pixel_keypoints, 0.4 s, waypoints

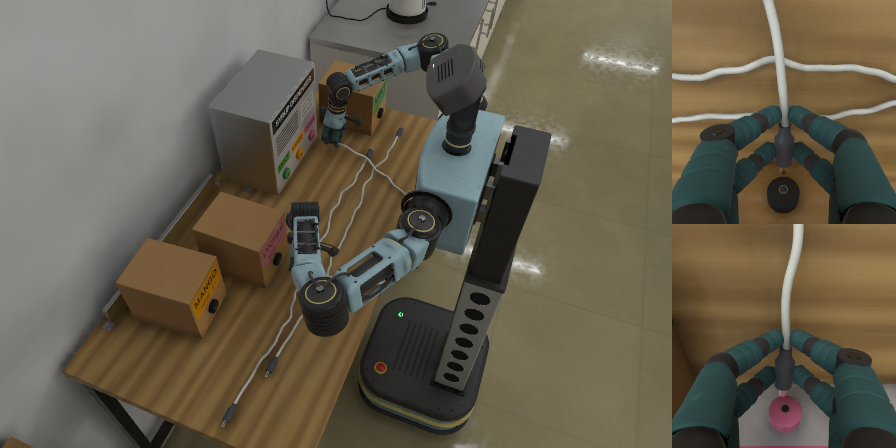R -9 -283 1835, -9 62 78, -36 71 -60, 3, tips 18 -7 132, 19 12 132, -19 14 131, -19 -14 130. L -83 118 1490, -4 64 77, -37 71 -60, 3, tips 19 10 132, 19 -9 132, -19 -13 130, -19 14 131. Base. Camera 2118, 0 -65 -76

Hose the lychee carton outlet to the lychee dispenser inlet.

R497331501494370499493374502t500531479i500458467m500460471r500538473 L466522501465563503467558500t500468480i500541467m500538473r500460472
